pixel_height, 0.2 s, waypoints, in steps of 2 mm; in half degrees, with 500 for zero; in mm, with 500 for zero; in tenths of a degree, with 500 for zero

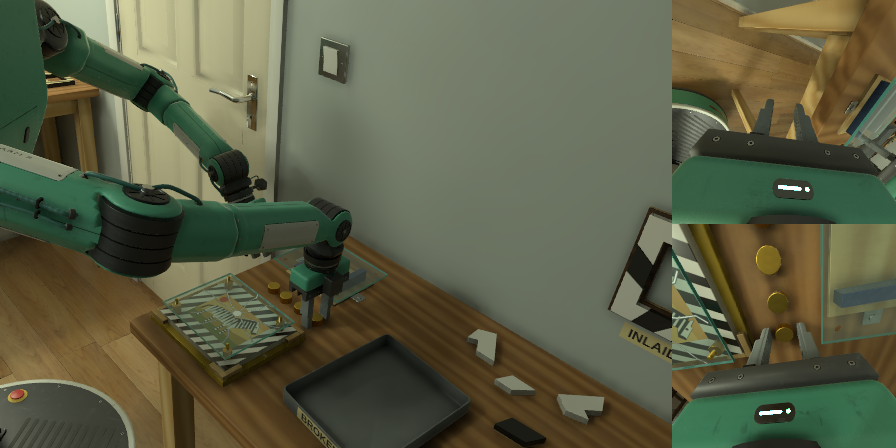R 31 714 891, 0 100 0, 71 1 71, 38. L -104 755 1164, 41 86 -30, 69 -51 -51, 30. Base. Camera 1529, 5 49 87, 100 -10 0

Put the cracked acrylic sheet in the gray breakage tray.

R315309415500500500500 L260251387 B500500500
